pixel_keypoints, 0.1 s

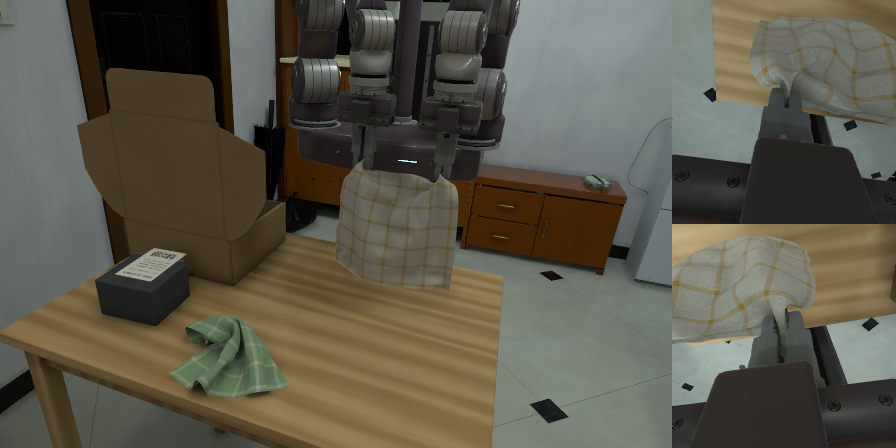R 51 -118 842, -4 91 41, -93 -18 30, 10. L 188 -92 793, -4 92 40, -93 -18 32, 2. Base. Camera 510, 4 -91 -41

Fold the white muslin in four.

R531306500533406501519403499 L615317500598419501613422499 B500500500
